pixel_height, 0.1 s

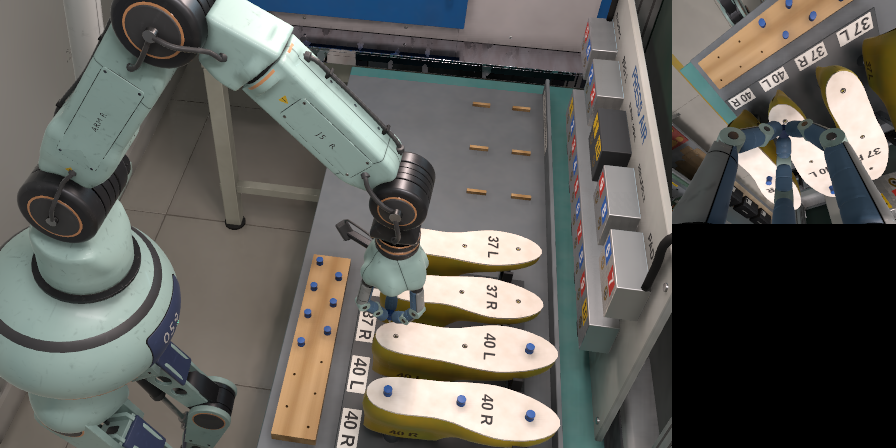R 83 931 683, -1 100 1, 94 0 35, 7, tips 0 -11 146, 9 5 146, -11 6 145. Base. Camera 1137, 0 74 68, 100 0 0

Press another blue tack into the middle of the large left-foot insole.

R425316205500500499493t500512493i484490489m517490489 B500500500
